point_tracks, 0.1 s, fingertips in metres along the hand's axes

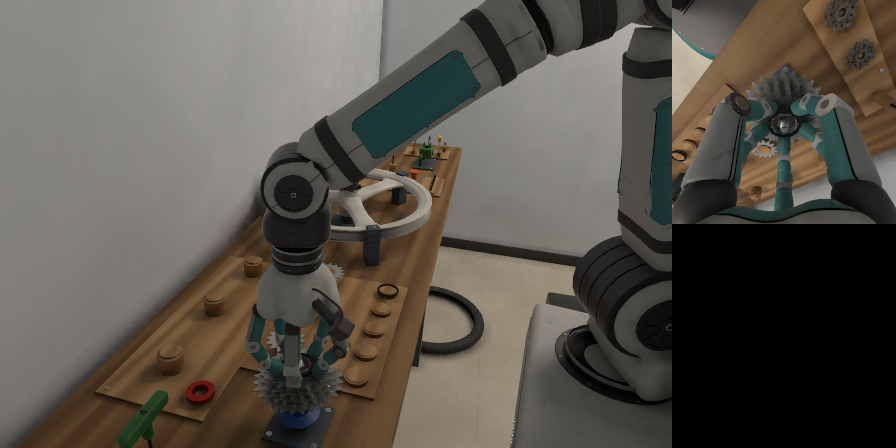R -49 179 642, -2 90 44, -93 -18 32, 40, tips 0 -28 147, 26 -9 146, 16 23 146, -16 23 146, -26 -9 146. Camera 553, 2 -90 -44
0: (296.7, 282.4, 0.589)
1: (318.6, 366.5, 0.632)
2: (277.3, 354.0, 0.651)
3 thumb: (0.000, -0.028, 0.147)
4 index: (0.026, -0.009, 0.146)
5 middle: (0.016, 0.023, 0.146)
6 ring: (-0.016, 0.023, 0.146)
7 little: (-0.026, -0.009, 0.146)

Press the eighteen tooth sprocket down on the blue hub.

0: (297.2, 283.5, 0.589)
1: (313.8, 365.9, 0.634)
2: (282.7, 356.5, 0.649)
3 thumb: (0.000, -0.025, 0.146)
4 index: (0.023, -0.007, 0.145)
5 middle: (0.014, 0.019, 0.145)
6 ring: (-0.014, 0.019, 0.145)
7 little: (-0.022, -0.007, 0.145)
